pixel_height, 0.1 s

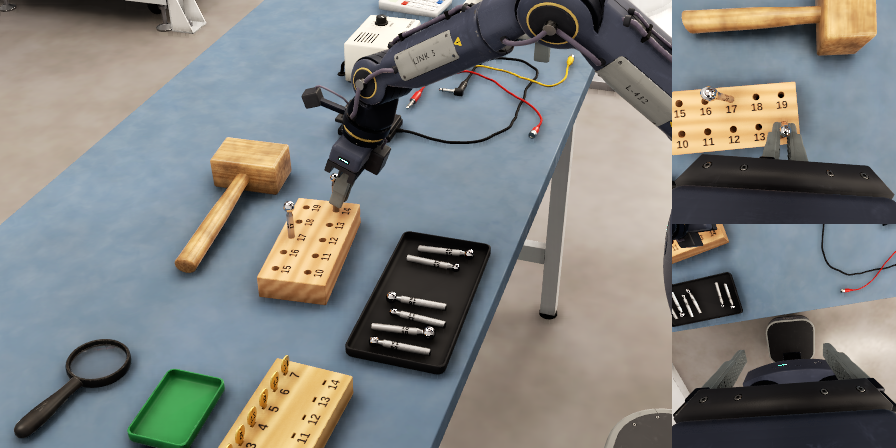R 282 582 1306, 0 100 0, 44 0 90, 110. L -32 807 1262, -31 94 14, 41 0 91, 9. Camera 872, -3 56 83, 100 5 0

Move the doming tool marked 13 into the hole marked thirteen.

R553035291500500500500 L338181090500500500491
